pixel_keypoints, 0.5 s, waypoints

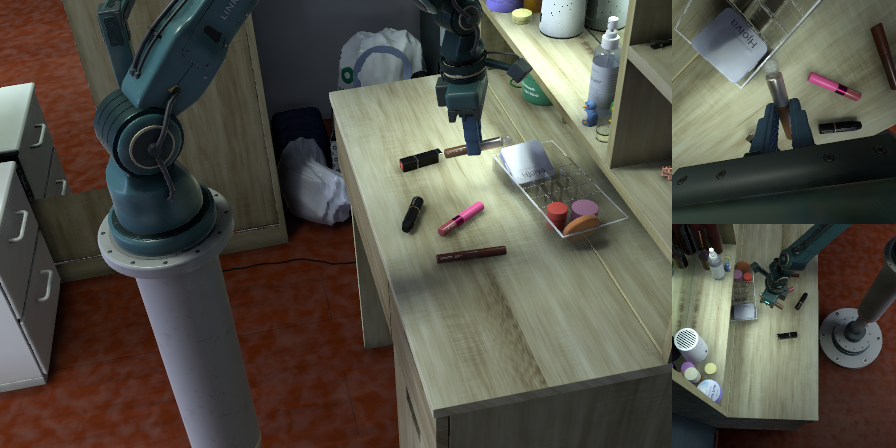R 217 -126 1275, 21 78 59, -24 63 -74, 15. Camera 825, -9 -77 -63

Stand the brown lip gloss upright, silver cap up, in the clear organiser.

R613271491657357466655368474
